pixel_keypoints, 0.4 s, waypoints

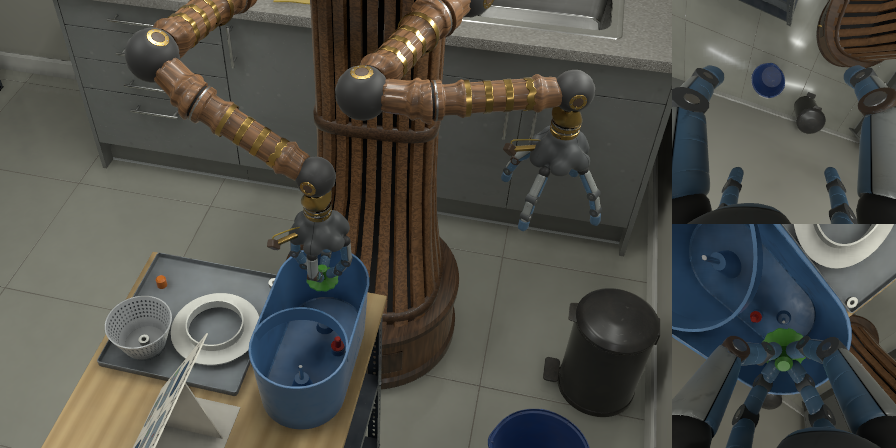R -32 104 1896, 3 70 71, 26 -69 67, 18, tips 0 -18 177, 18 0 177, 0 19 177, -19 0 178. L 471 -61 1850, 1 71 70, -77 -44 46, 195, tips 0 110 179, 110 0 179, 0 -110 179, -110 0 179. Base. Camera 1638, -3 -70 -71

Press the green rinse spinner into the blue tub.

R483549530484606531487596526t500519488i476500484m499474483r528501482 L720395500 B500500500
